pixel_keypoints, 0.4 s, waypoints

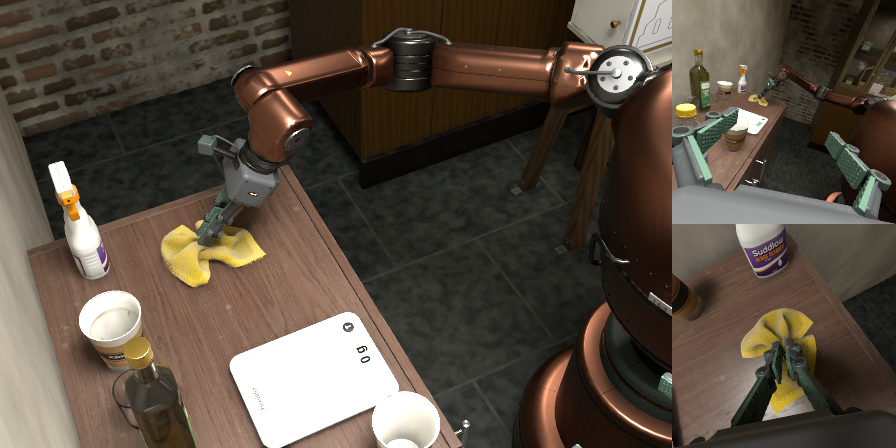R -219 15 1384, -52 64 56, -20 -73 65, 8. L 317 214 904, -58 -50 64, 81 -45 39, 138. Camera 1886, -1 -66 -75

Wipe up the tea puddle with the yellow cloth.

R404443501374534492370492510 L866879500
